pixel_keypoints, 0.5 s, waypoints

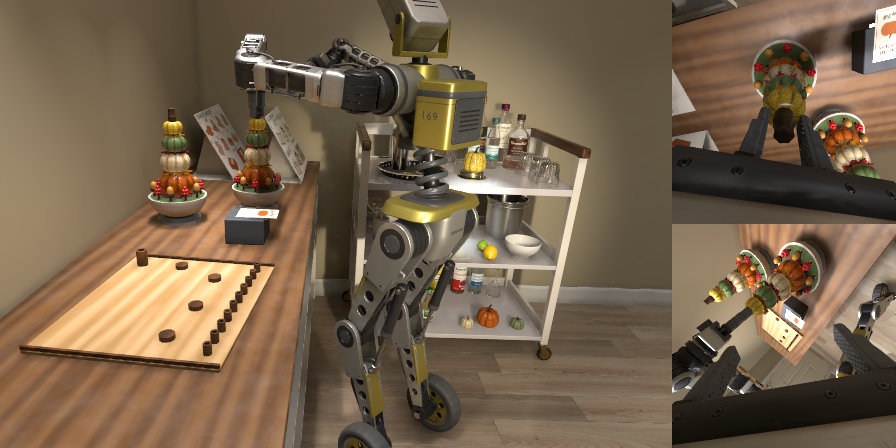R -81 -481 1695, -47 80 -37, 62 60 51, 110. L -255 -358 1544, -4 94 34, -43 29 -85, 33. Base. Camera 520, 4 -94 -34

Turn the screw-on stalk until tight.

R492262500 L420275500425334502416332498 B500500500
